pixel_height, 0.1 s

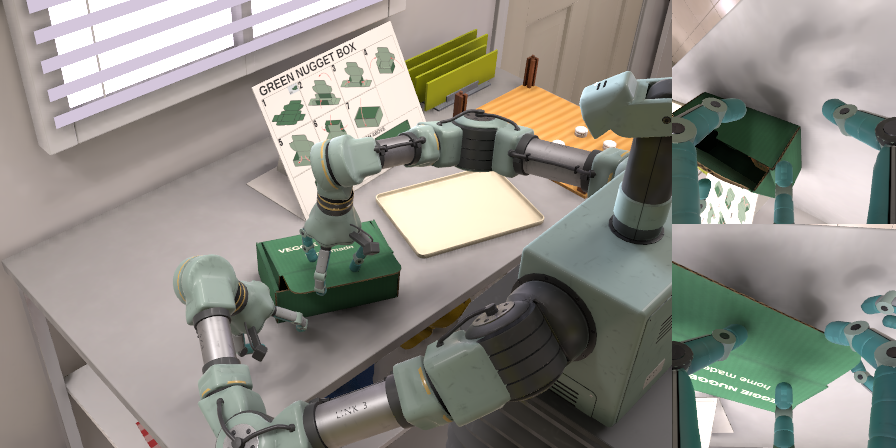R -9 1026 1147, -6 100 7, -97 -4 -25, 74, tips 0 -44 146, 42 24 146, -36 21 146. L -103 1091 1072, 39 82 42, -57 57 -59, 76, tips 0 46 146, 40 -23 146, -40 -23 146. Base. Camera 1164, 0 63 78, 100 0 0

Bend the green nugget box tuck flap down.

R329268138500500500499t500500500i498499500m498501500 L274324073500500500501t500500500i500500500m500500500 B501500500
